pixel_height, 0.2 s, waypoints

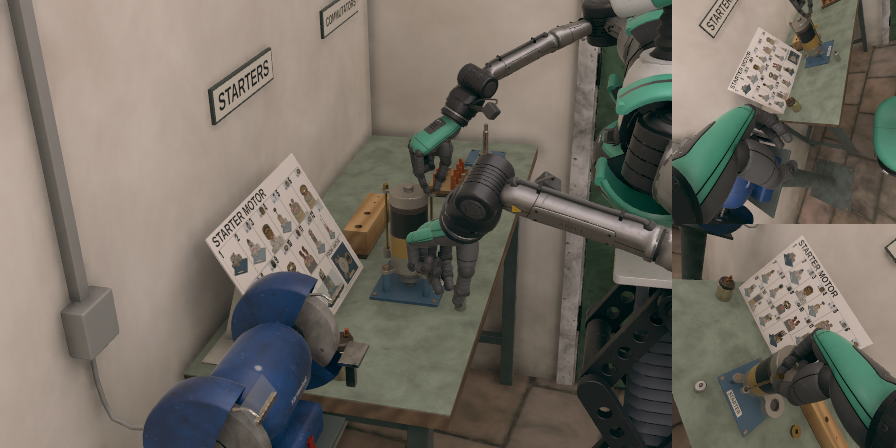R 152 714 1629, 0 100 0, -96 0 -29, 0, tips 14 36 124, 16 56 126, 7 45 63, -10 42 56, -22 42 51. L 123 613 1046, 0 100 1, 38 1 -92, 24, tips 15 -27 124, 23 -67 125, 6 -66 125, -10 -41 66, -21 -39 60. Base. Camera 956, -2 44 90, 100 5 0

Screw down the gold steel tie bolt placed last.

R430185241500539500501t504515495i502486495m500500500r500500500l500500500 L450289343500500500501t500500500i500500500m500500500l500500500 B500500500
